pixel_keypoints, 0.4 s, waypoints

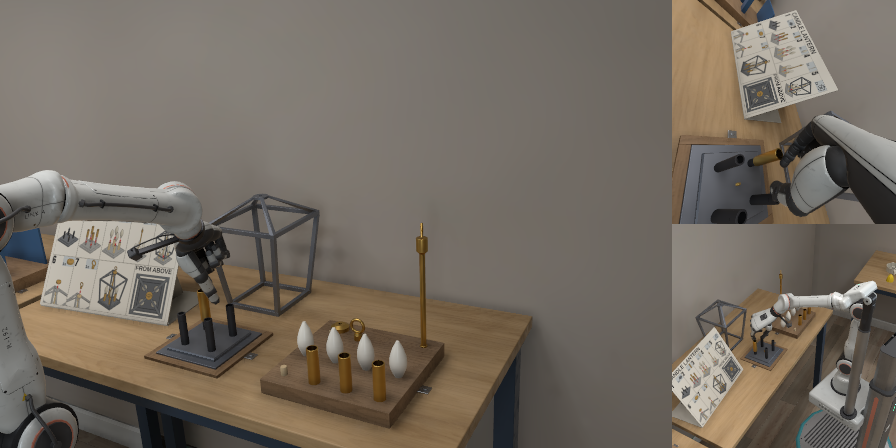R -282 153 1474, 34 84 41, -33 -31 89, 14, tips 21 45 176, 20 96 180, 10 64 89, -14 60 80, -31 59 72. Base. Camera 680, -6 -95 -31

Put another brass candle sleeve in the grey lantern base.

R376539452400617443399604453t500489501i500502499m500497507r500496507l500498505 B500500500
